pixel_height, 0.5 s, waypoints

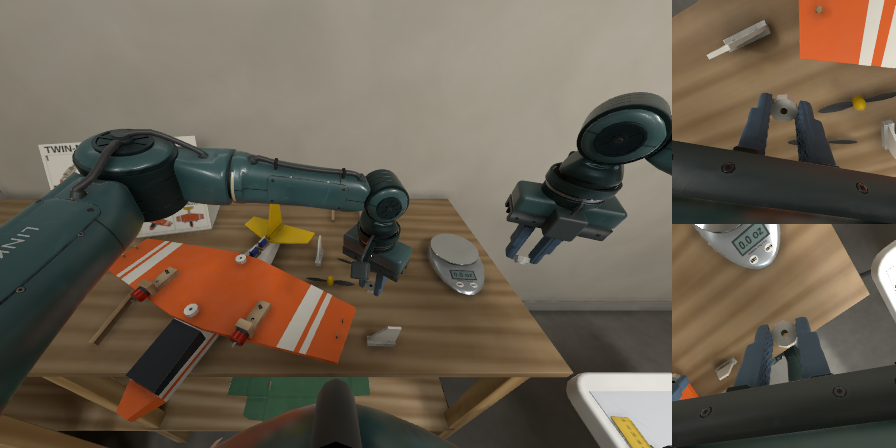R 320 279 279, 5 99 10, 91 -1 -42, 23. L 70 382 291, 1 100 1, -79 0 61, 24. Base. Head 0 38. Camera 494, 0 62 79, 100 0 0

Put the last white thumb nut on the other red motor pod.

R444245196518450496495 L326273139499433500494 B500500500
